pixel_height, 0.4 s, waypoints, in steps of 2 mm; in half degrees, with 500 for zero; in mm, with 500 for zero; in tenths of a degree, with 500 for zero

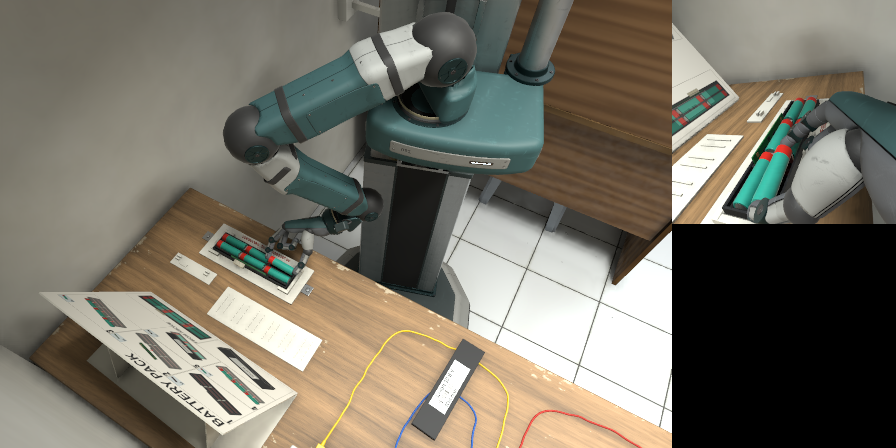R -140 997 558, -46 57 -68, -85 -6 52, 41, tips 14 9 124, 16 84 126, 6 45 63. Base. Camera 1832, -1 83 55, 100 2 0

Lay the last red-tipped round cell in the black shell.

R282261417500500500511t501492500i499509500m500498506 B500500500
